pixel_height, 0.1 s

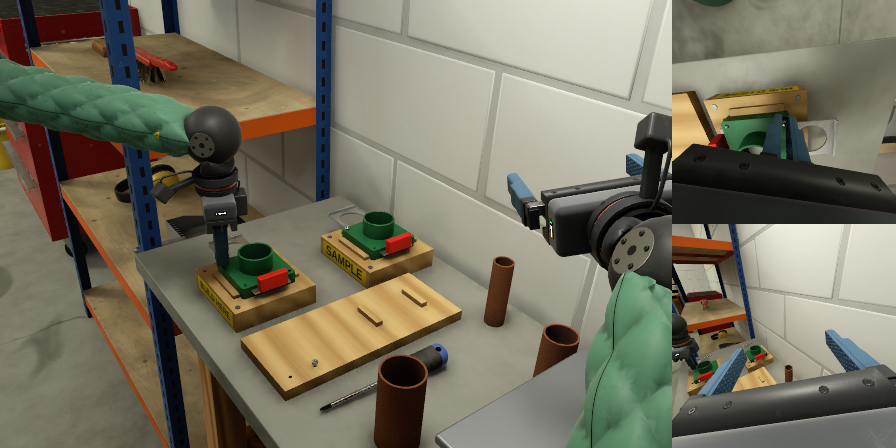R 248 252 572, 1 7 100, 98 -20 0, 110. L -179 529 859, 0 100 0, -26 0 96, 8. Base. Camera 599, 1 48 88, 100 -2 0

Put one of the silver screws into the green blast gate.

R574176347 L221254070500514500515 B500500500
